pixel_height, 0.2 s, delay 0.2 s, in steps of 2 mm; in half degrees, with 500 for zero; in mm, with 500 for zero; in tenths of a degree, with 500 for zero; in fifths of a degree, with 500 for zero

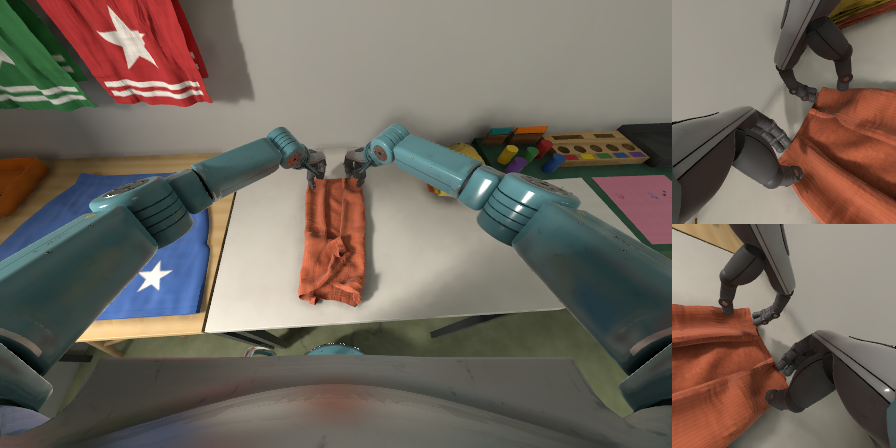R 60 524 508, 0 100 0, -48 0 88, 34, tips 15 23 124, 21 71 125, 5 72 125. L -61 525 503, 0 100 0, -37 0 -93, 34, tips 15 -22 124, 21 -72 126, 4 -71 125. Base. Head 0 57. Camera 1346, 0 84 54, 100 0 0

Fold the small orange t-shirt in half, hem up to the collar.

R353179407500500500501t500500500i500500500m500499500 L316180408500500500501t500500500i500500500m500500499 B500500500 E499500
